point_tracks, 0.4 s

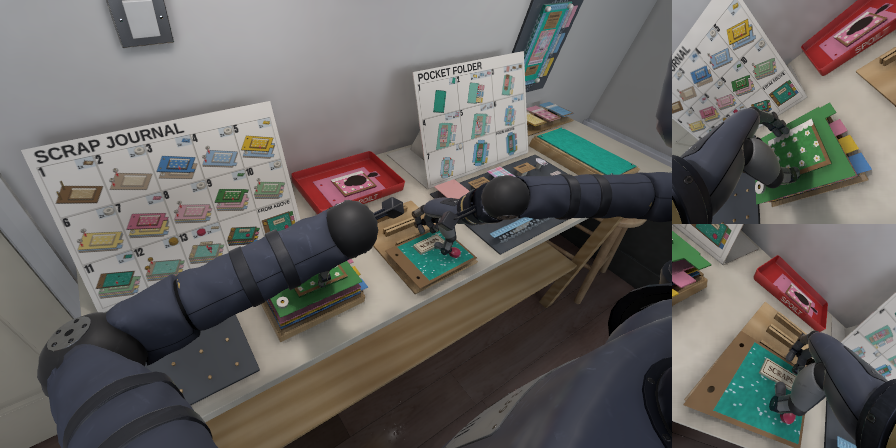R 204 37 787, -6 72 69, -51 -62 60, 22, tips 17 21 106, 16 73 108, 7 44 75, -10 41 66, -21 39 59. L -45 79 657, -6 71 70, 60 59 -55, 57, tips 14 -11 125, 24 -81 126, 7 -85 125, -10 -43 56, -22 -41 51. Base. Camera 598, 6 -72 -69
0: (442.3, 197.9, 0.704)
1: (434.5, 246.4, 0.774)
2: (421.7, 234.0, 0.799)
3: (0.017, 0.021, 0.106)
4: (0.016, 0.073, 0.108)
5: (0.007, 0.044, 0.075)
6: (-0.010, 0.041, 0.066)
7: (-0.021, 0.039, 0.059)
10: (311.5, 218.6, 0.574)
11: (322.6, 280.1, 0.636)
12: (299.1, 252.7, 0.678)
13: (0.014, -0.011, 0.125)
14: (0.024, -0.081, 0.126)
15: (0.007, -0.085, 0.125)
16: (-0.010, -0.043, 0.056)
17: (-0.022, -0.041, 0.051)
base: (0.000, 0.000, 0.000)

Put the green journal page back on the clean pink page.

0: (442.2, 197.9, 0.704)
1: (434.5, 246.5, 0.774)
2: (421.7, 234.0, 0.799)
4: (0.017, 0.073, 0.108)
5: (0.007, 0.044, 0.074)
10: (311.3, 219.4, 0.574)
11: (320.0, 278.0, 0.641)
12: (301.0, 255.8, 0.675)
13: (0.017, -0.042, 0.118)
14: (0.023, -0.066, 0.124)
15: (0.006, -0.070, 0.122)
16: (-0.010, -0.044, 0.055)
17: (-0.021, -0.041, 0.051)
